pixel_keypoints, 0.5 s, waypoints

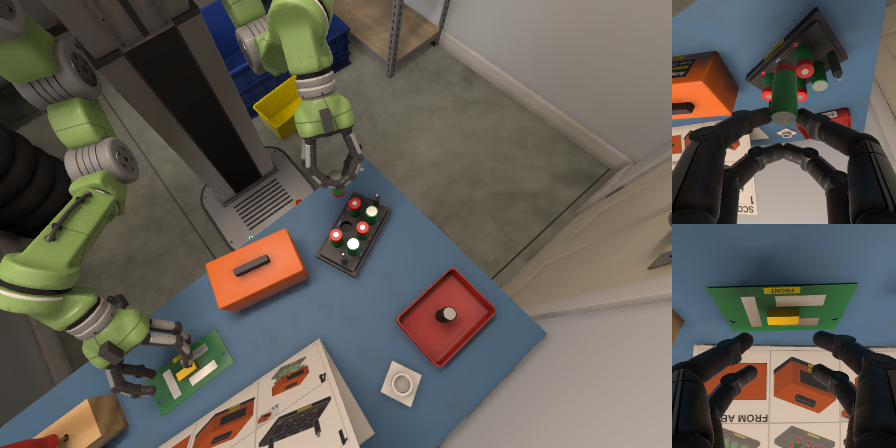R -304 259 568, 39 72 57, 80 -57 17, 56, tips 18 -36 146, 18 35 146, -18 36 146, -18 -36 146. L 3 -80 570, 20 81 55, 96 -26 3, 18, tips 18 17 145, 18 -18 145, -18 -5 140, -18 5 141. Base. Camera 675, -7 -36 -93

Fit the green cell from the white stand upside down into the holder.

R279661500312734499352691500t500500500i500500500m500500500r500501500 L496379500515470502502474502t500472485i499540475m500524484r500475483 B500500500
